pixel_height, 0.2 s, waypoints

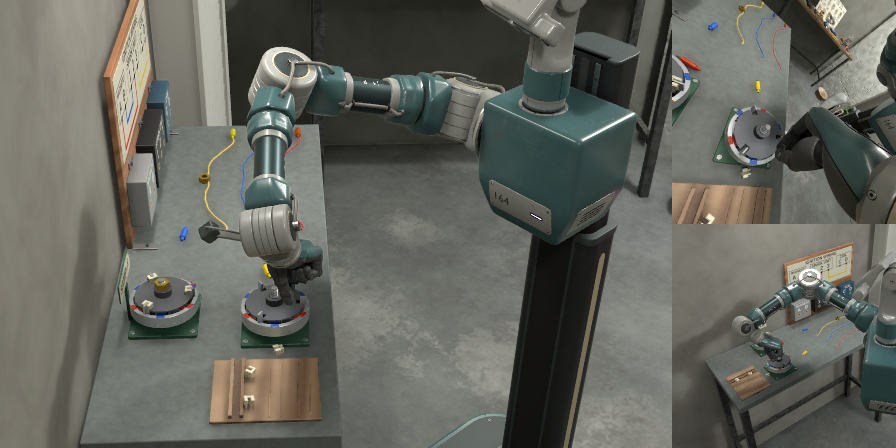R -69 968 1247, 6 100 -1, 25 0 97, 0, tips 14 41 124, 17 52 126, 6 43 71, -10 40 63, -21 39 57. Base. Camera 1063, 0 55 83, 100 -1 0

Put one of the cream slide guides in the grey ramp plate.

R288293104502513505507t501488500i499512501m500500503r500500502l500500502 B500500500
